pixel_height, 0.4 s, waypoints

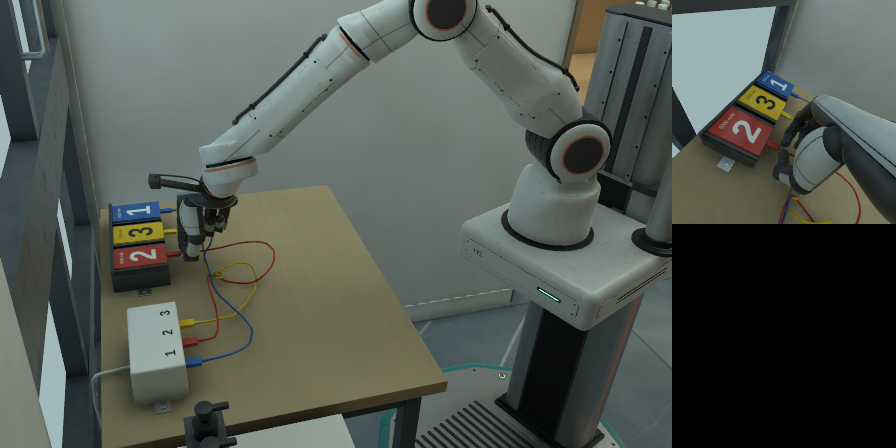R -265 735 1073, -18 98 -11, -31 5 95, 0, tips 24 52 154, 27 80 156, 9 62 103, -14 59 90, -31 57 81. Base. Camera 773, 2 52 85, 100 -4 0

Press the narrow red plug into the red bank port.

R195235077501501502503t500495500i498504500m499500502r500499503l501499503 B500500500
